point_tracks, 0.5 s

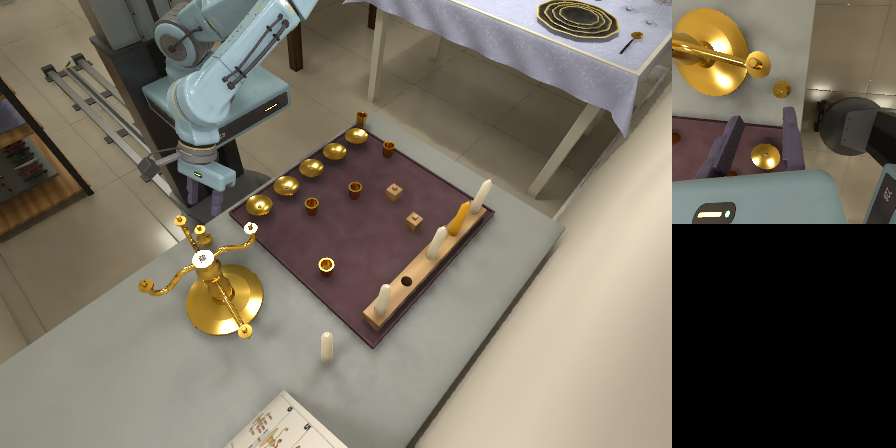R -279 -50 717, -23 83 51, -88 -41 26, 47. Camera 684, 2 -58 -82
0: (196.5, 140.3, 0.657)
1: (207.3, 204.3, 0.709)
2: (181.2, 191.1, 0.726)

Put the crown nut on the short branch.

0: (199.9, 145.4, 0.690)
1: (209.7, 206.1, 0.742)
2: (184.8, 193.4, 0.760)
